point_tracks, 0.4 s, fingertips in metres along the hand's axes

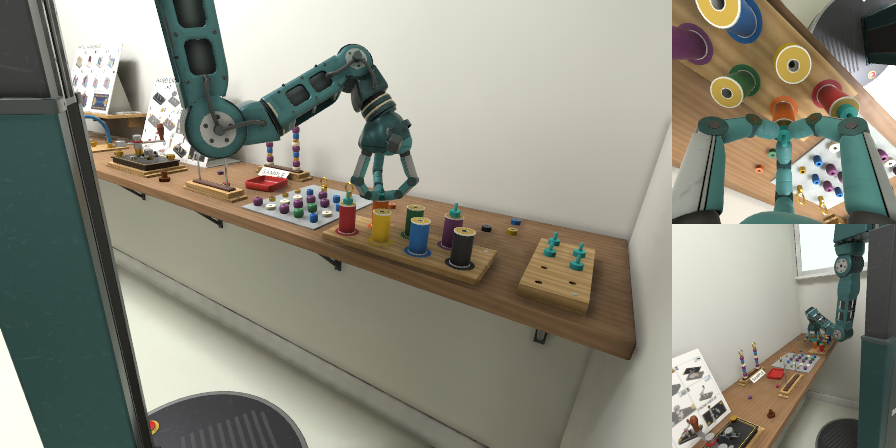R 86 -47 707, -2 93 36, -89 -18 42, 13, tips 0 -15 136, 13 7 136, -12 7 136. Base. Camera 278, 3 -93 -36
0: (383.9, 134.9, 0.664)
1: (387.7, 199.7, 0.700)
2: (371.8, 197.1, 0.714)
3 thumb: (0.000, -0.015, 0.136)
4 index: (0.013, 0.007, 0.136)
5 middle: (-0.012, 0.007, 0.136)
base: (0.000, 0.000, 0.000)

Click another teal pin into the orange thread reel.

0: (383.8, 136.6, 0.665)
1: (388.2, 201.3, 0.701)
2: (371.2, 198.5, 0.716)
3 thumb: (0.000, -0.016, 0.136)
4 index: (0.014, 0.008, 0.136)
5 middle: (-0.013, 0.008, 0.136)
